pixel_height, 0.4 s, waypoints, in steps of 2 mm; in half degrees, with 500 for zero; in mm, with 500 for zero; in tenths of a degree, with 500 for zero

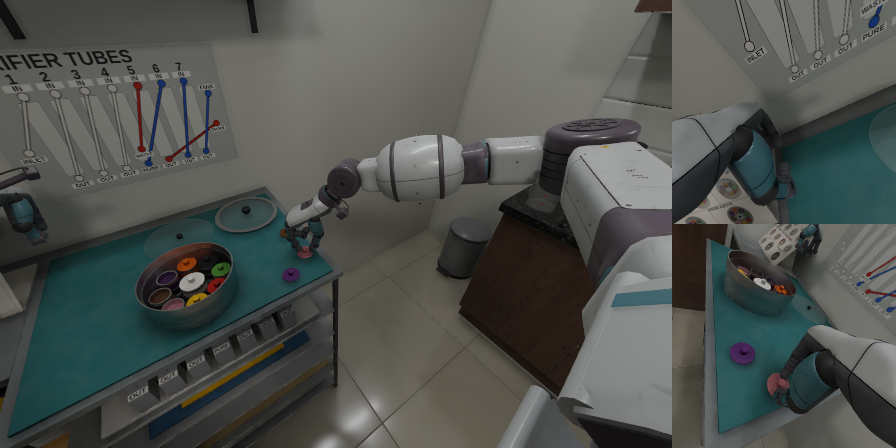R -91 530 563, 0 100 0, -99 0 11, 7, tips 21 38 153, 23 77 155, 8 54 93. L -722 420 486, 0 100 0, 69 0 -72, 15, tips 24 -33 133, 26 -83 135, 8 -54 93. Base. Camera 1418, 0 62 78, 100 0 0

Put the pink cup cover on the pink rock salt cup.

R304245444500500500493t500503500i501494500m500500500 L042234499500500500499t500500500i500500500m500500500 B500500500
